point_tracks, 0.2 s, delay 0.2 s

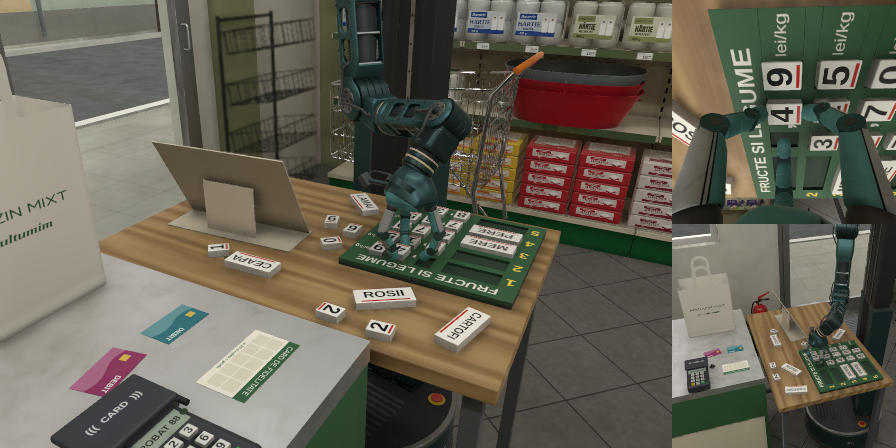R 132 47 1016, -1 91 42, 87 -20 46, 45, tips 0 -29 153, 27 15 153, -29 16 153. Base. Camera 500, 0 -91 -42
0: (410.3, 187.8, 0.966)
1: (391.8, 252.1, 1.001)
2: (420.1, 244.1, 1.031)
3: (0.000, -0.029, 0.153)
4: (0.027, 0.015, 0.153)
5: (-0.029, 0.016, 0.153)
base: (0.000, 0.000, 0.000)

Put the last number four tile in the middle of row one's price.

0: (410.1, 188.7, 0.967)
1: (392.2, 252.7, 1.003)
2: (419.5, 245.0, 1.032)
3: (0.000, -0.029, 0.152)
4: (0.024, 0.014, 0.152)
5: (-0.029, 0.017, 0.152)
